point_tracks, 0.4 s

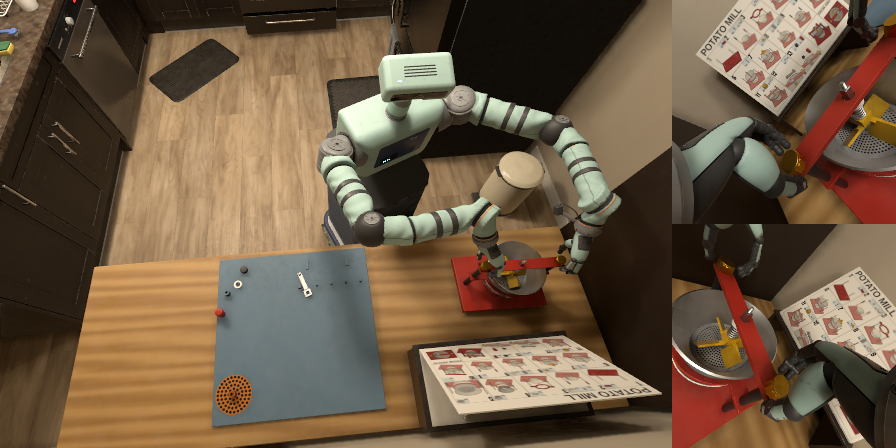R 439 120 1042, 1 43 90, 53 76 -37, 40, tips 13 13 104, 17 66 105, 3 65 105. L 664 106 1045, 1 43 90, 9 -90 43, 40, tips 13 -13 104, 18 -65 105, 4 -66 105. Base. Camera 1207, -1 -43 -90
0: (502.1, 249.2, 0.933)
1: (478.2, 255.8, 1.053)
2: (492.3, 272.5, 1.030)
3: (0.013, 0.013, 0.104)
4: (0.017, 0.066, 0.105)
5: (0.003, 0.065, 0.105)
10: (587.3, 243.7, 0.937)
11: (559.5, 249.5, 1.058)
12: (563.3, 268.9, 1.032)
13: (0.013, -0.013, 0.104)
14: (0.018, -0.065, 0.105)
15: (0.004, -0.066, 0.105)
base: (0.000, 0.000, 0.000)

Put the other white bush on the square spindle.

0: (499.9, 246.8, 0.902)
1: (474.9, 254.3, 1.021)
2: (489.7, 271.0, 0.999)
3: (0.012, 0.012, 0.104)
5: (0.003, 0.066, 0.105)
10: (594.2, 239.5, 0.911)
11: (564.9, 246.0, 1.032)
12: (569.0, 265.7, 1.007)
13: (0.013, -0.012, 0.104)
15: (0.004, -0.065, 0.105)
